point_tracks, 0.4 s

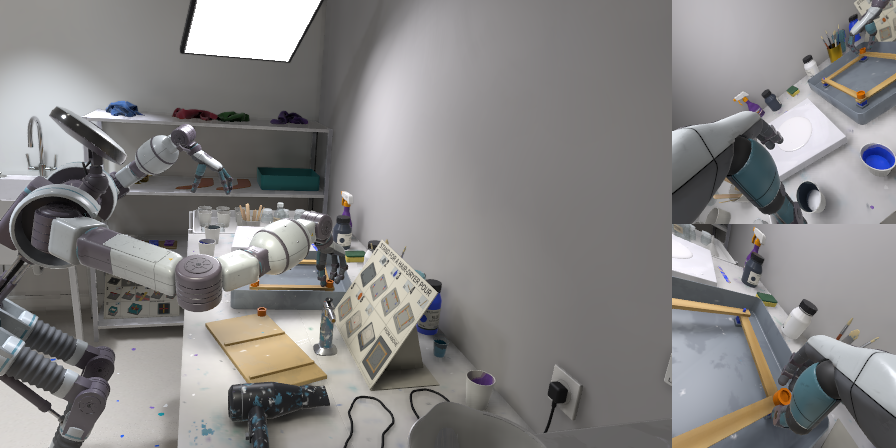R -24 191 1809, -8 96 28, 63 -17 75, 34, tips 21 30 153, 30 85 155, 6 85 154. L -536 -146 2245, -7 96 28, -99 -4 -13, 119, tips 21 14 152, 30 -130 154, 6 -130 154. Base. Camera 1560, 8 -96 -27
0: (330.6, 245.4, 1.775)
1: (322.9, 280.3, 1.788)
2: (333.1, 276.3, 1.829)
3: (0.021, 0.030, 0.153)
4: (0.030, 0.085, 0.155)
5: (0.006, 0.085, 0.154)
10: (210.1, 161.1, 2.212)
11: (193.2, 188.1, 2.236)
12: (226.4, 189.7, 2.255)
13: (0.021, 0.014, 0.152)
14: (0.030, -0.130, 0.154)
15: (0.006, -0.130, 0.154)
base: (0.000, 0.000, 0.000)

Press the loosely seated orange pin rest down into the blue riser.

0: (333.6, 238.7, 1.777)
1: (325.8, 273.5, 1.790)
2: (336.0, 269.7, 1.831)
4: (0.030, 0.086, 0.155)
5: (0.006, 0.084, 0.154)
10: (210.0, 161.1, 2.212)
11: (193.2, 188.1, 2.236)
12: (226.3, 189.6, 2.254)
